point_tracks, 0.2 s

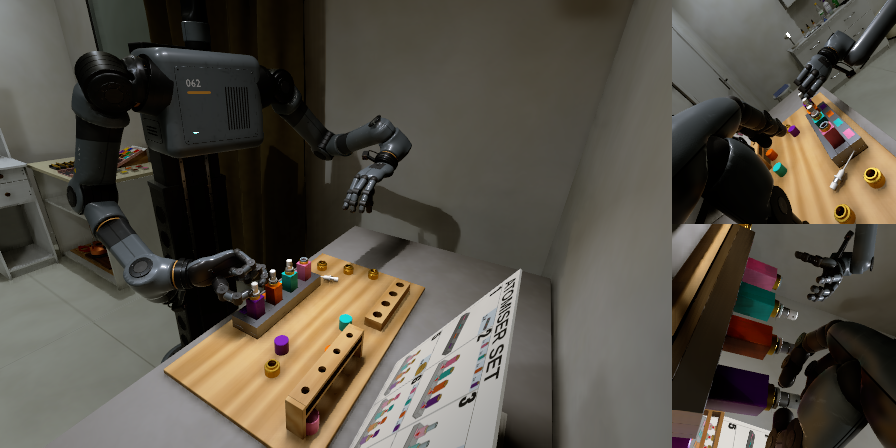R -156 131 654, 83 40 -38, 55 -60 58, 9, tips 17 28 107, 25 64 109, 6 43 73, -13 40 65. L 65 -44 880, -22 97 11, 50 2 86, 96, tips 17 13 122, 29 -106 123, 6 -107 125, -18 -107 121. Camera 493, 4 -91 -40
0: (215.4, 261.4, 0.700)
1: (251.9, 293.4, 0.646)
2: (261.8, 283.1, 0.662)
3: (0.017, 0.028, 0.107)
4: (0.025, 0.064, 0.109)
5: (0.006, 0.043, 0.073)
6: (-0.013, 0.040, 0.065)
10: (369.3, 162.4, 0.867)
11: (368.1, 207.7, 0.930)
12: (349.2, 205.1, 0.830)
13: (0.017, 0.013, 0.122)
14: (0.029, -0.106, 0.123)
15: (0.006, -0.107, 0.125)
16: (-0.018, -0.107, 0.121)

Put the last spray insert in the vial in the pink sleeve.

0: (215.1, 259.0, 0.697)
1: (251.7, 290.9, 0.643)
2: (261.7, 280.7, 0.660)
3: (0.018, 0.028, 0.107)
4: (0.025, 0.063, 0.109)
5: (0.006, 0.044, 0.074)
6: (-0.013, 0.040, 0.066)
10: (369.3, 162.4, 0.867)
11: (368.2, 207.7, 0.930)
12: (349.2, 205.1, 0.830)
